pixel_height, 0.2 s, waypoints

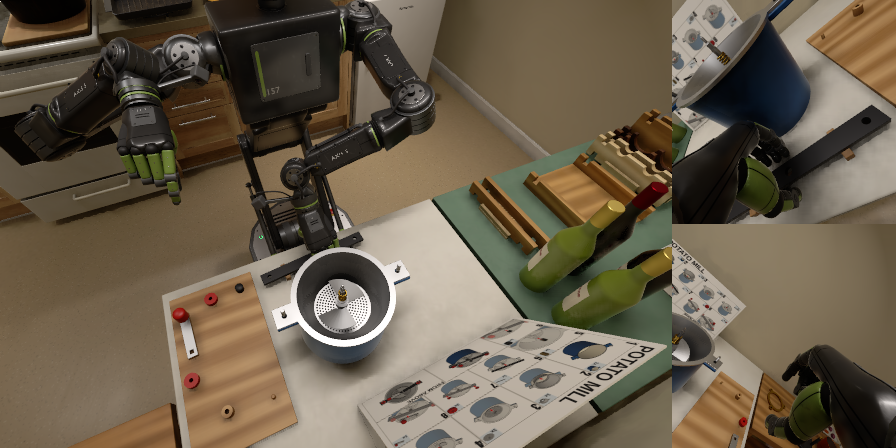R -267 415 364, 9 88 -47, 38 -47 -80, 32, tips 15 15 124, 15 79 125, 7 44 74, -10 40 66, -22 39 59. L -55 731 423, -1 100 1, -47 -1 88, 42, tips 15 -18 124, 21 -75 125, 4 -76 125, -13 -77 122, -28 -79 109. Base. Camera 759, 0 81 58, 100 0 0

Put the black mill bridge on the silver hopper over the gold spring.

R175190344500500500501t500500500i500500500m500499500r500500499l500500499 L313256022498499500488t500494500i500507500m500507500r500508500l500508500 B501500500
